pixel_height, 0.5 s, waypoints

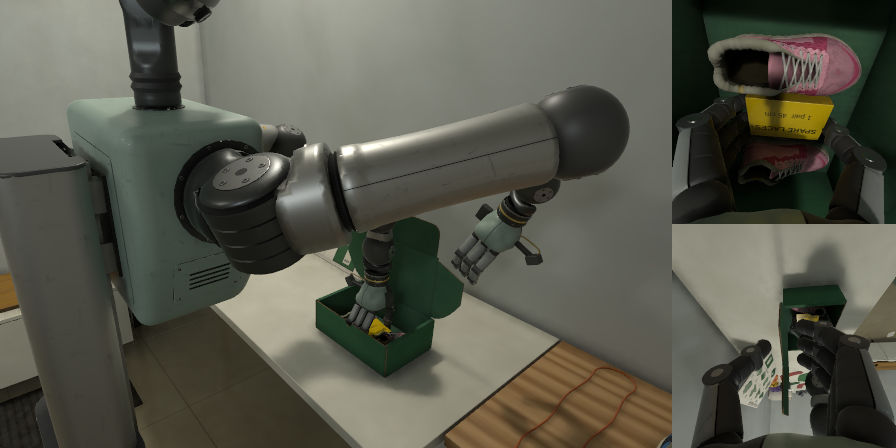R 301 438 848, -26 91 33, -76 2 -65, 29, tips 0 -24 145, 23 23 146, 0 23 146, -23 23 146. L 109 680 946, 0 100 -1, 75 1 66, 79, tips 0 52 145, 23 -45 147, 0 -45 146, -23 -45 147. Base. Camera 702, 1 38 93, 100 -2 0

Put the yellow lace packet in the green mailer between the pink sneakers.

R472266264500500500501t500500500i500500500m500500500r500500500 L372332020500500500502t500501500i500499500m500499500r500499500 B500500500
